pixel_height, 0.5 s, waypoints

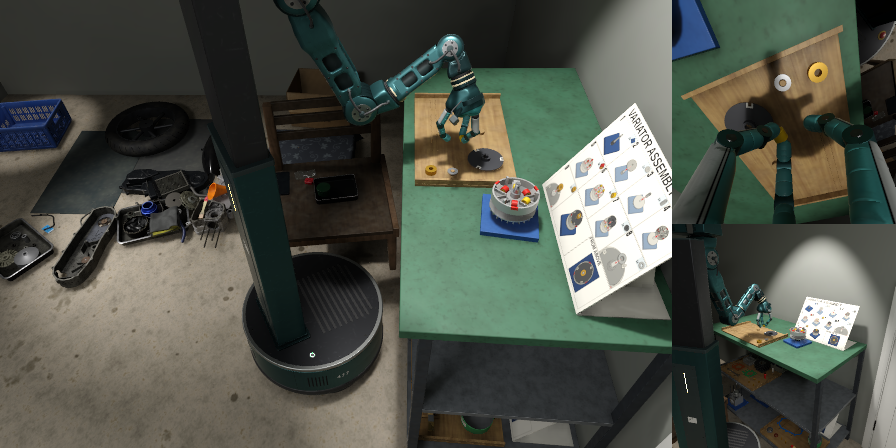R 290 850 1133, 3 100 7, -54 -4 84, 26, tips 0 -15 153, 30 18 153, -13 7 153. Base. Camera 964, -4 72 69, 100 6 0

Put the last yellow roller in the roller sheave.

R494158167509481504485t500508497i500500500m511493494 B500500500
